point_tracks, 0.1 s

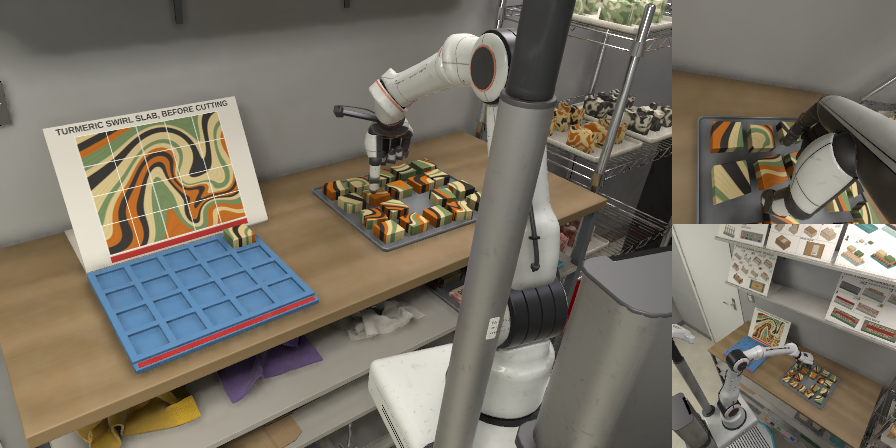R 98 -119 1454, -6 86 51, 11 -50 86, 52, tips 21 16 177, 21 117 178, 9 62 105, -14 57 94, -30 55 84. Base. Camera 724, 4 -85 -52
0: (378.5, 130.4, 1.394)
1: (373.0, 181.7, 1.423)
2: (374.7, 169.4, 1.485)
3: (0.021, 0.016, 0.177)
4: (0.021, 0.117, 0.178)
5: (0.009, 0.062, 0.105)
6: (-0.014, 0.057, 0.094)
7: (-0.030, 0.055, 0.084)
base: (0.000, 0.000, 0.000)

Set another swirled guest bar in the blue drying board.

0: (380.3, 135.0, 1.403)
1: (374.9, 185.7, 1.435)
2: (377.5, 173.2, 1.496)
